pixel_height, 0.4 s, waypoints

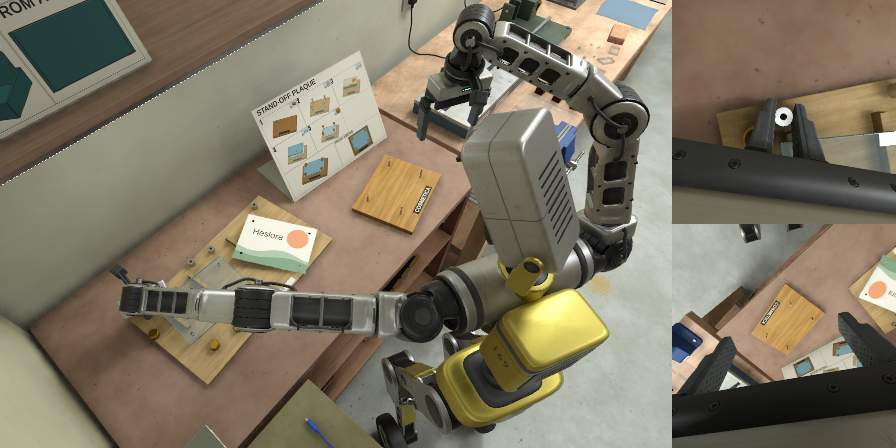R 228 595 676, 0 100 0, -93 0 -37, 110. L -476 1000 484, -27 87 42, 85 1 53, 18. Base. Camera 1030, 0 81 58, 100 0 0

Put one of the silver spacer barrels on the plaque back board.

R446125435 L146292063501501500498 B500500500
